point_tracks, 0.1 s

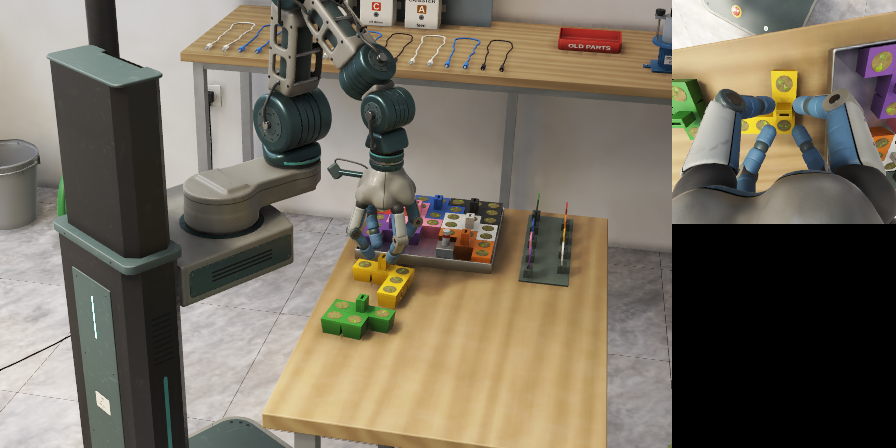R 87 42 1929, 0 90 43, 91 -17 37, 38, tips 0 -28 157, 28 0 157, 0 29 158, -28 0 158. Base. Camera 1740, 1 -90 -43
0: (384.9, 185.3, 1.877)
1: (368.8, 249.4, 1.918)
2: (397.6, 243.7, 1.939)
3: (0.000, -0.028, 0.157)
4: (0.028, 0.000, 0.157)
5: (0.000, 0.029, 0.158)
6: (-0.028, 0.000, 0.158)
base: (0.000, 0.000, 0.000)

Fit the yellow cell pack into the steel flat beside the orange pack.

0: (384.8, 192.1, 1.883)
1: (371.0, 255.4, 1.925)
2: (395.1, 250.6, 1.943)
3: (0.000, -0.023, 0.157)
4: (0.025, 0.000, 0.157)
5: (0.000, 0.024, 0.158)
6: (-0.024, 0.000, 0.158)
